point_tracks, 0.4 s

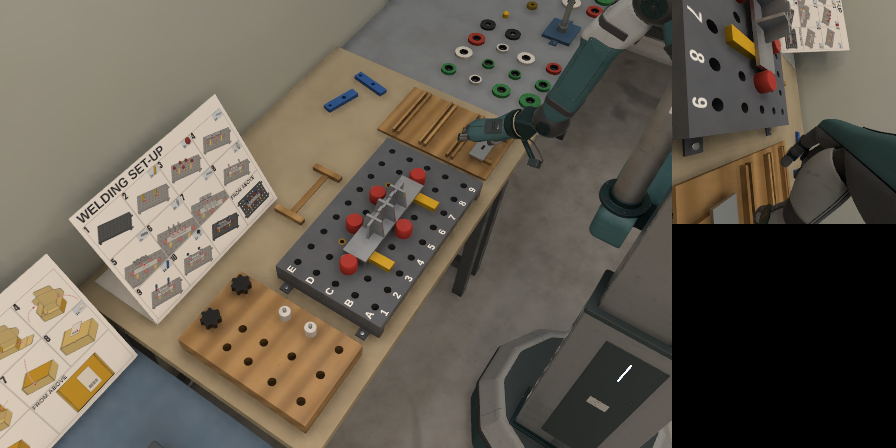R 339 -202 1552, 1 7 100, -99 -12 2, 35, tips 15 13 124, 15 81 126, 7 43 75. Base. Camera 2050, 0 -60 -80
0: (486.4, 128.5, 1.432)
1: (486.8, 140.7, 1.551)
2: (464.1, 138.1, 1.553)
3: (0.015, 0.013, 0.124)
4: (0.015, 0.081, 0.126)
5: (0.007, 0.043, 0.075)
base: (0.000, 0.000, 0.000)

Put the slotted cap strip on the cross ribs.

0: (486.1, 128.8, 1.432)
1: (486.5, 140.9, 1.551)
2: (463.9, 138.2, 1.552)
4: (0.015, 0.082, 0.126)
base: (-0.057, 0.004, -0.141)
